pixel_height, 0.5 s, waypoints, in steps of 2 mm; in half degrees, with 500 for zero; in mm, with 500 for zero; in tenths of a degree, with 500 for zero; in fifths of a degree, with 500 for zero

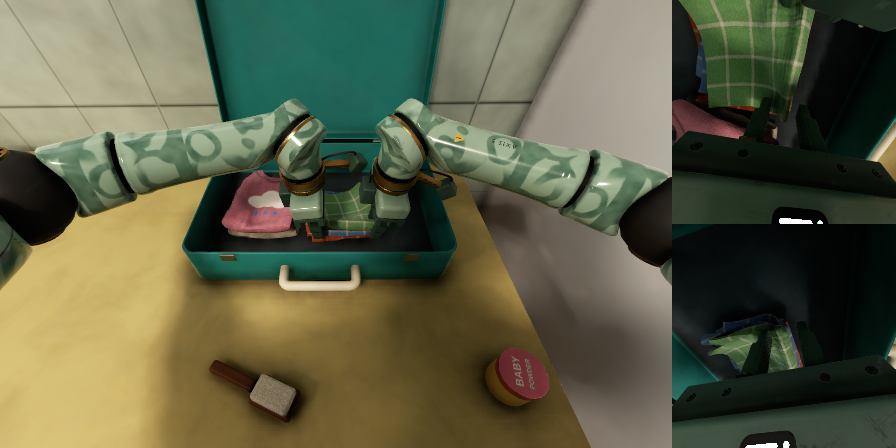R 75 422 380, -11 99 13, 1 14 -99, 34. L -34 421 379, 11 98 14, 2 14 -99, 34. Base. Head 0 48. Camera 1255, 0 74 67, 100 0 0

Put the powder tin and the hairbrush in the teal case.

R378212433499500500500 L315212434498500500501
